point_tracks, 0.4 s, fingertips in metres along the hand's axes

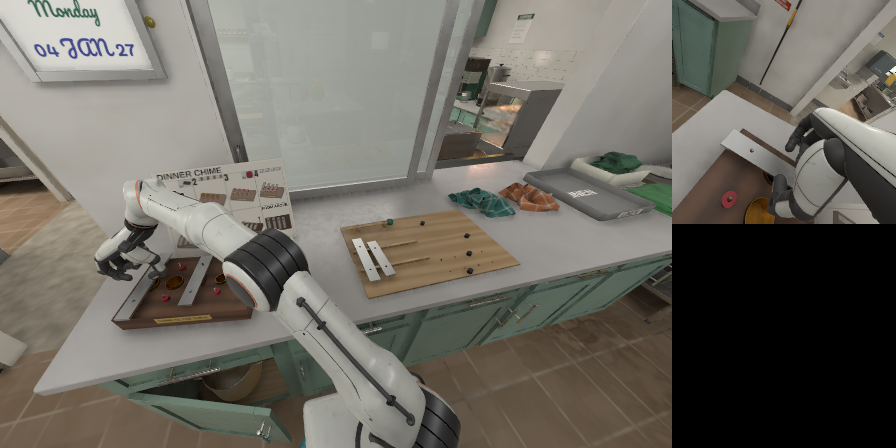R -573 163 665, 1 79 61, -100 7 -6, 28, tips 23 32 155, 23 101 157, 9 63 98, -14 58 87, -31 56 79. Base. Camera 1563, 0 -77 -64
0: (117.6, 248.7, 0.592)
1: (150.5, 277.3, 0.667)
2: (133.4, 278.7, 0.663)
3 thumb: (0.023, 0.032, 0.155)
4 index: (0.023, 0.101, 0.157)
5 middle: (0.009, 0.063, 0.098)
6 ring: (-0.014, 0.058, 0.087)
7 little: (-0.031, 0.056, 0.079)
base: (0.000, 0.000, 0.000)

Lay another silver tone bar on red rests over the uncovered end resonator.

0: (112.8, 243.6, 0.580)
1: (147.0, 273.4, 0.654)
2: (129.5, 274.7, 0.651)
3 thumb: (0.024, 0.032, 0.155)
5 middle: (0.009, 0.062, 0.104)
6 ring: (-0.014, 0.058, 0.092)
7 little: (-0.030, 0.056, 0.082)
